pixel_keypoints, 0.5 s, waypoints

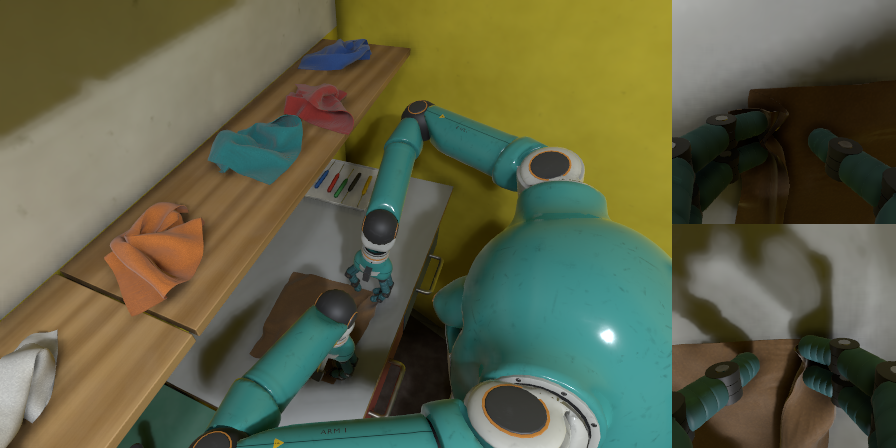R 78 163 983, -5 67 74, 91 34 -25, 27, tips 0 -25 146, 12 18 145, -12 20 146. L -14 300 858, -5 65 76, -91 -35 24, 27, tips 0 25 146, 12 -19 145, -12 -18 146. Base. Camera 1659, -7 -70 -71

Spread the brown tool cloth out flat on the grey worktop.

R540556498523591501547607496t500498500i500518501m500514500 L499675495483701498511721492t500502500i500484501m500483500 B500500500
